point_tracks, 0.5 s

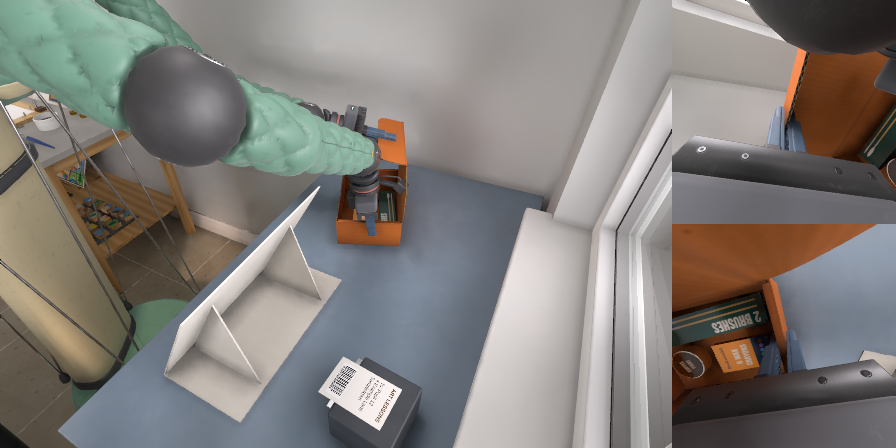R 90 12 988, 17 76 62, -9 64 -76, 9. L 132 -205 957, 98 20 5, -19 74 64, 2. Base. Camera 700, -4 -77 -64
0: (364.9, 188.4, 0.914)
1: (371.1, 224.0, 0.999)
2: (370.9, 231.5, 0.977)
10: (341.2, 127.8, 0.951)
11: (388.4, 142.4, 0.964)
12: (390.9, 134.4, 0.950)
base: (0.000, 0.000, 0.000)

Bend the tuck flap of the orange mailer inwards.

0: (364.1, 188.5, 0.913)
1: (371.0, 225.1, 0.995)
2: (370.9, 230.3, 0.980)
10: (341.2, 148.3, 0.987)
11: (389.9, 146.4, 0.972)
12: (389.2, 139.1, 0.960)
